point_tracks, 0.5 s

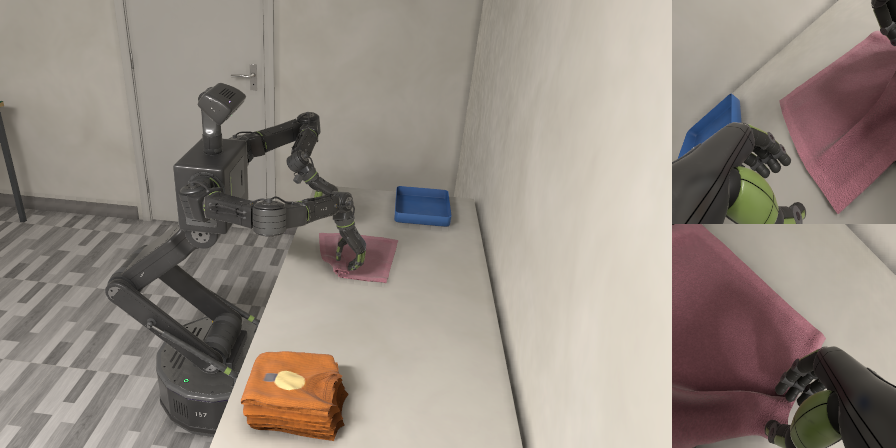R 31 121 1896, -41 77 49, 90 44 6, 29, tips 15 25 124, 21 69 125, 4 69 126, -12 69 121, -28 71 109. L -30 -41 2117, 3 89 46, -99 -4 14, 43, tips 15 -18 124, 21 -76 125, 4 -76 125, -12 -76 122, -28 -78 109. Base. Camera 1827, 4 -88 -47
0: (359.8, 231.8, 1.838)
1: (337.7, 256.3, 1.894)
2: (351.0, 262.7, 1.897)
3: (0.015, 0.025, 0.124)
4: (0.021, 0.069, 0.125)
5: (0.004, 0.069, 0.126)
6: (-0.012, 0.069, 0.121)
7: (-0.028, 0.071, 0.109)
10: (325.7, 182.0, 2.062)
11: (318.6, 211.6, 2.121)
12: (335.4, 212.1, 2.112)
13: (0.015, -0.018, 0.124)
14: (0.021, -0.076, 0.125)
15: (0.004, -0.076, 0.125)
16: (-0.012, -0.076, 0.122)
17: (-0.028, -0.078, 0.109)
base: (0.000, 0.000, 0.000)

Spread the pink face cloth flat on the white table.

0: (359.3, 231.2, 1.837)
1: (337.3, 255.8, 1.894)
2: (351.3, 262.4, 1.897)
3: (0.015, 0.024, 0.124)
4: (0.021, 0.070, 0.125)
5: (0.004, 0.070, 0.126)
6: (-0.012, 0.071, 0.122)
7: (-0.028, 0.073, 0.109)
10: (325.7, 182.0, 2.062)
11: (318.7, 211.6, 2.121)
12: (335.4, 212.1, 2.112)
14: (0.021, -0.075, 0.125)
16: (-0.012, -0.077, 0.122)
